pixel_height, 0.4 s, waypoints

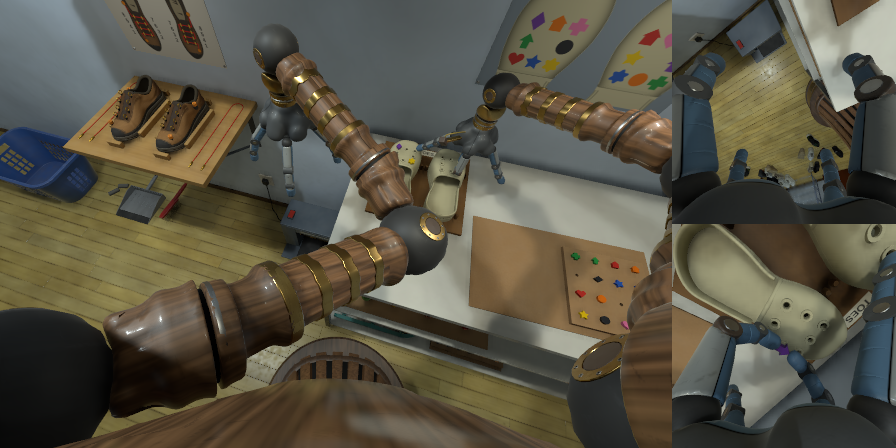R 404 761 638, 0 100 0, 48 0 88, 20, tips 0 -20 163, 141 0 162, 0 20 163, -135 0 167. L -109 598 534, 0 100 0, 100 0 -4, 195, tips 0 110 179, 110 0 179, 0 -110 179, -110 0 179. Base. Camera 856, 0 88 48, 100 0 0

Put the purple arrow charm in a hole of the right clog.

R458165095500500500505t500498500i500500500m500503500r499500500 L295156258 B500500500
